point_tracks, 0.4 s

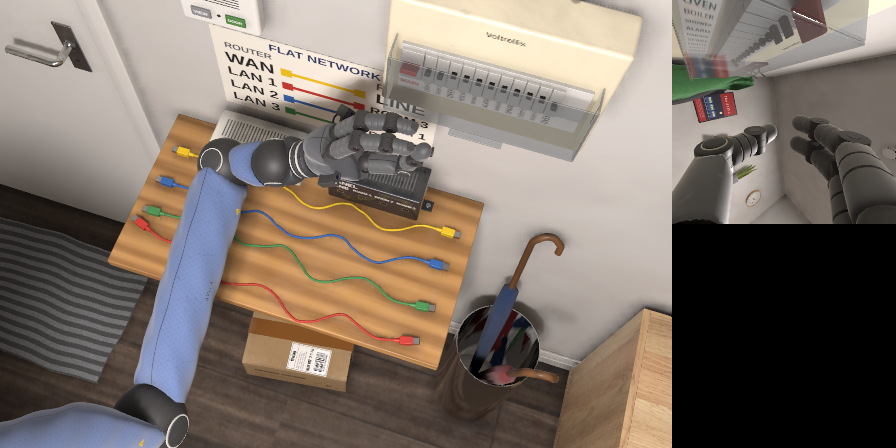R 101 -108 1055, 75 -4 -66, -63 -37 -69, 18, tips 0 -21 177, 15 19 178, -15 19 178. Base. Camera 1432, 0 -40 -91
0: (342.9, 152.8, 1.135)
1: (416.9, 149.9, 1.068)
2: (401.3, 137.9, 1.043)
3: (0.000, -0.021, 0.177)
4: (0.015, 0.019, 0.178)
5: (-0.015, 0.019, 0.178)
base: (0.000, 0.000, 0.000)

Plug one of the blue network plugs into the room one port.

0: (360.6, 169.3, 1.145)
1: (439.4, 184.7, 1.102)
2: (430.1, 177.8, 1.070)
